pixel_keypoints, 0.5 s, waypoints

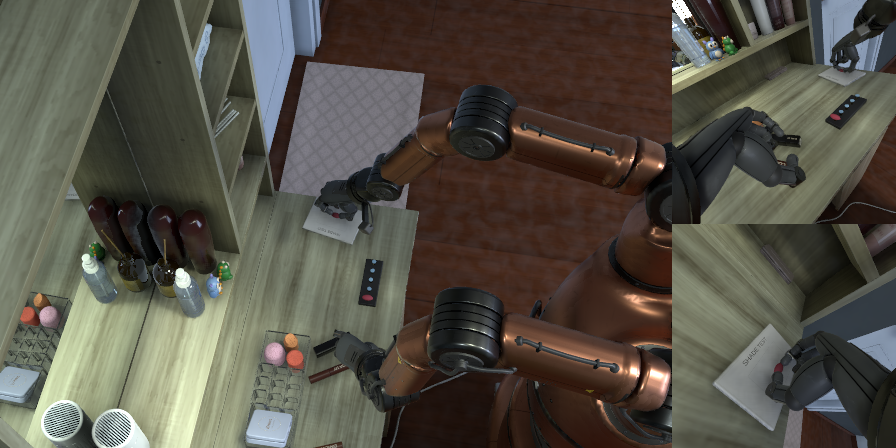R 0 -19 1941, 3 49 87, -92 -32 21, 6, tips 15 25 90, 15 51 92, 5 36 56, -9 35 50. L 50 218 1738, 25 3 97, 90 37 -24, 19, tips 13 -17 90, 14 -62 91, 5 -36 62, -9 -34 56. Camera 1693, -3 -49 -87

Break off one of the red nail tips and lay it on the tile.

R497441502503488502494484502t499502499i500496499m500500500r500500500 L510685500t500500500i499500500m500500500r500500500
